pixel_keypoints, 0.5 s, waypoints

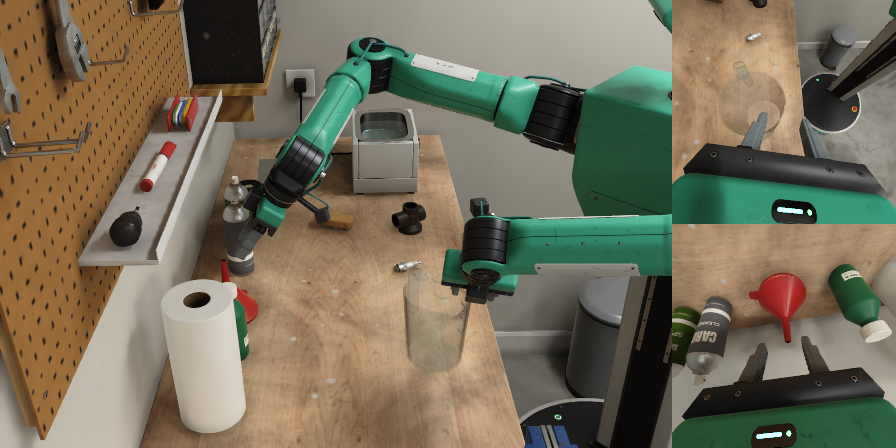R -176 38 1415, -54 72 42, 1 51 -86, 50. L 229 111 1228, 8 37 92, 98 15 -14, 48. Camera 906, -3 -86 -51

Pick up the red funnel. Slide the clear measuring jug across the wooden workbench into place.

R438463501407518500404546500 L643566504656604504615594504
